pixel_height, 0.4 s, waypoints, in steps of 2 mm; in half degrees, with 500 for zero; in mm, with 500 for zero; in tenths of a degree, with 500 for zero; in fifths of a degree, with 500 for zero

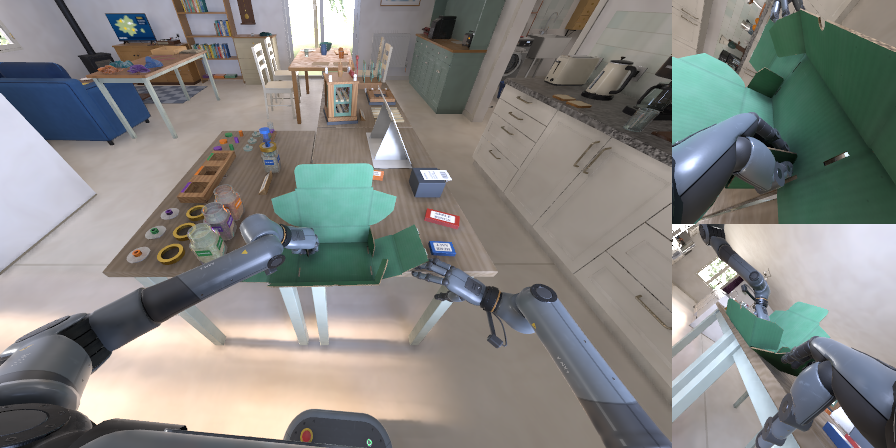R 270 591 339, -51 71 49, -63 -69 35, 96, tips 17 -13 122, 29 102 125, 6 106 125, -18 107 121. L -99 581 452, -9 93 35, -95 3 -31, 0, tips 17 -42 121, 24 -56 123, 6 -55 123, -13 -53 121. Base. Head 4 45. Camera 1421, 0 71 70, 100 0 0

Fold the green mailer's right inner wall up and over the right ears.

R420271440471497500500t500500500i500504498m500502499r500500500 L304253413498500501500t503481491i499511496m500505498r500502499 B500500500 E500500
